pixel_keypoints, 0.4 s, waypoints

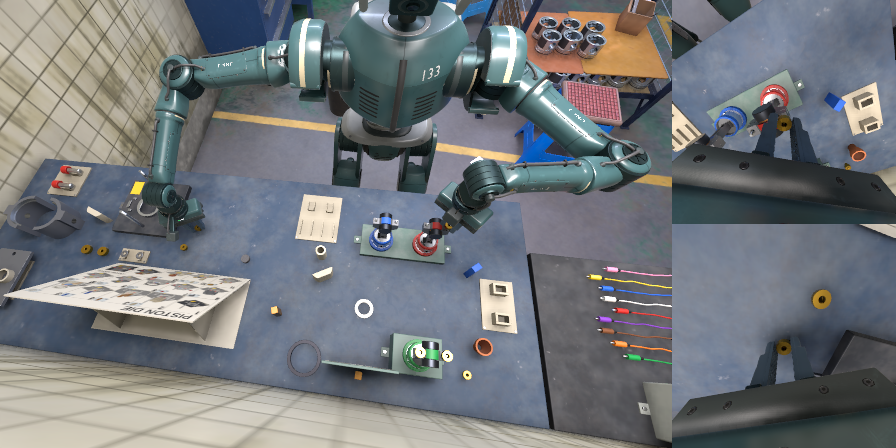R -440 9 953, 3 40 92, -93 34 -11, 20. L 286 1 756, 4 40 92, 68 66 -32, 19. Base. Camera 1697, -4 -41 -91

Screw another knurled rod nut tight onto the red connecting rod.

R342478500365501499356505500 L629465501615507501609491500 B500500500
